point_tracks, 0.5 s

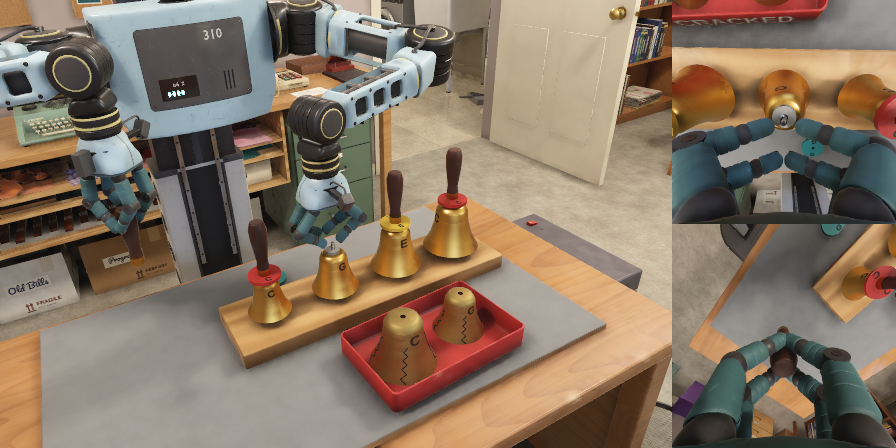R -310 -7 766, 6 87 49, 94 11 -31, 0, tips 20 -3 129, 19 6 130, -19 4 130, -19 -5 130. L -15 34 891, 6 87 49, -88 28 -38, 17, tips 19 17 109, 19 -16 109, -19 -9 108, -19 8 108. Base. Camera 599, -6 -87 -49
0: (102.4, 141.4, 0.706)
1: (119.8, 217.3, 0.769)
2: (130.9, 218.7, 0.763)
3: (0.020, -0.003, 0.129)
4: (0.019, 0.006, 0.130)
5: (-0.019, 0.004, 0.130)
6: (-0.019, -0.005, 0.130)
10: (321.1, 179.0, 0.833)
11: (316.9, 245.7, 0.884)
12: (336.0, 239.5, 0.898)
13: (0.019, 0.017, 0.109)
14: (0.019, -0.016, 0.109)
15: (-0.019, -0.009, 0.108)
16: (-0.019, 0.008, 0.108)
base: (0.000, 0.000, 0.000)

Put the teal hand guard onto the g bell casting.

0: (102.3, 141.0, 0.707)
1: (119.7, 216.9, 0.769)
2: (130.9, 218.4, 0.763)
3: (0.019, 0.026, 0.107)
4: (0.019, -0.036, 0.091)
5: (-0.019, -0.037, 0.091)
6: (-0.019, 0.037, 0.091)
10: (287.3, 181.3, 0.873)
11: (279.0, 246.9, 0.920)
12: (309.7, 237.1, 0.943)
13: (0.019, 0.029, 0.112)
14: (0.019, -0.029, 0.113)
15: (-0.019, -0.028, 0.112)
16: (-0.019, 0.028, 0.112)
